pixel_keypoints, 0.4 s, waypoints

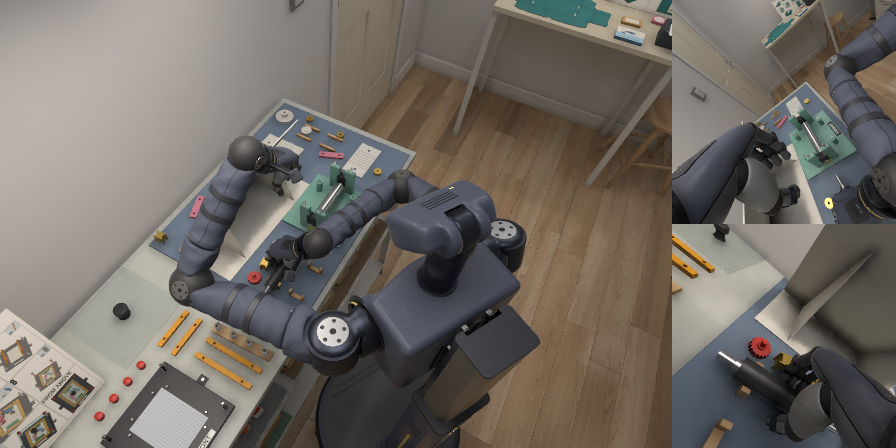R -150 126 1327, -4 57 82, -87 -42 26, 42, tips 15 18 125, 21 75 126, 4 75 125, -12 76 122, -28 78 109. L -120 -95 1129, -4 57 82, -48 71 -52, 34, tips 15 -23 125, 21 -72 126, 4 -71 125, -12 -72 122, -27 -74 110. Base. Camera 1194, 4 -57 -82

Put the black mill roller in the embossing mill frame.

R444531500454569501440559498t500509500i500492500m500493500r500493500l500493500 L447388500t500500500i500500500m500500500r500500500l500500500 B500500500
